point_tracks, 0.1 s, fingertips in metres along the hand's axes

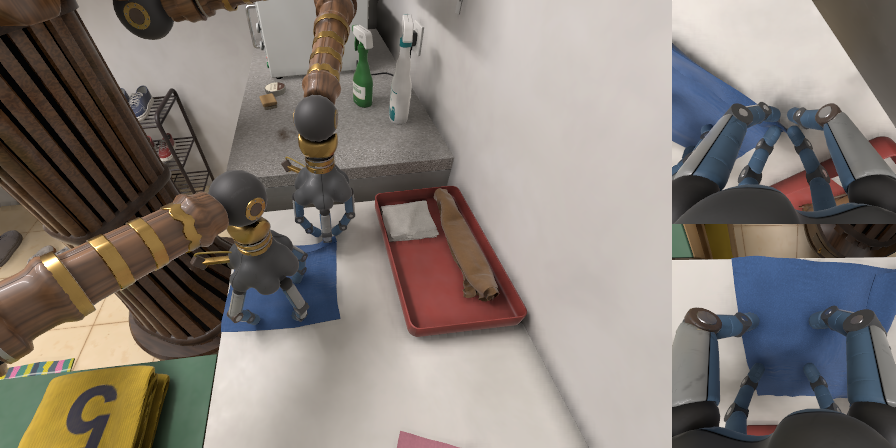R -127 154 657, 5 68 73, 64 -59 49, 100, tips 0 -60 178, 60 0 179, 0 60 179, -60 0 179. L -24 14 762, 5 74 67, -9 -67 74, 22, tips 0 20 179, 21 0 179, 0 -21 179, -21 0 179. Base. Camera 1419, -5 -68 -74
0: (262.4, 262.7, 0.568)
1: (253.1, 316.5, 0.627)
2: (295.1, 276.6, 0.686)
3 thumb: (0.000, -0.060, 0.178)
4 index: (0.060, 0.000, 0.179)
5 middle: (0.000, 0.060, 0.179)
6 ring: (-0.060, 0.000, 0.179)
10: (321.7, 189.2, 0.682)
11: (324.8, 223.3, 0.778)
12: (325.9, 234.8, 0.747)
13 thumb: (0.000, 0.020, 0.179)
14 index: (0.021, 0.000, 0.179)
15 middle: (0.000, -0.021, 0.179)
16 ring: (-0.021, 0.000, 0.179)
base: (0.000, 0.000, 0.000)

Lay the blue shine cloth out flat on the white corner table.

0: (263.3, 264.2, 0.573)
1: (253.3, 317.6, 0.631)
2: (295.1, 278.1, 0.691)
4 index: (0.061, 0.001, 0.180)
5 middle: (0.001, 0.060, 0.179)
6 ring: (-0.060, 0.000, 0.180)
10: (321.3, 186.7, 0.677)
11: (324.4, 220.3, 0.776)
12: (325.7, 233.9, 0.739)
13 thumb: (0.000, 0.024, 0.179)
14 index: (0.025, 0.000, 0.179)
15 middle: (0.000, -0.025, 0.179)
16 ring: (-0.024, 0.000, 0.179)
